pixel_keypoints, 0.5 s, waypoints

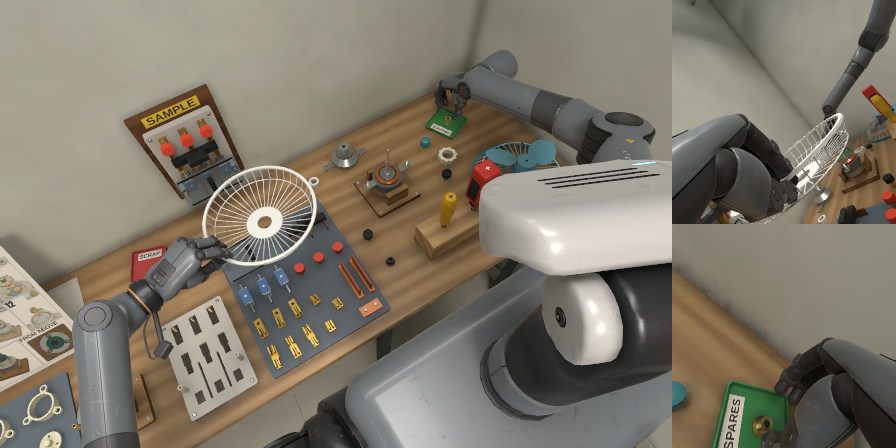R 314 -320 1158, 9 49 86, -51 -72 47, 38, tips 16 19 124, 26 74 125, 6 74 125, -13 40 67. L -216 63 793, 50 -12 86, -40 84 35, 0, tips 17 -42 123, 24 -54 124, 6 -51 124, -14 -43 57. Base. Camera 928, -9 -49 -87

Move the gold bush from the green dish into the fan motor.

R617290530615347530606333525t500505500i500494500m500494500r500499500 L334569500385556501388540498t509454468i497532478m501527480r500500500 B500500500
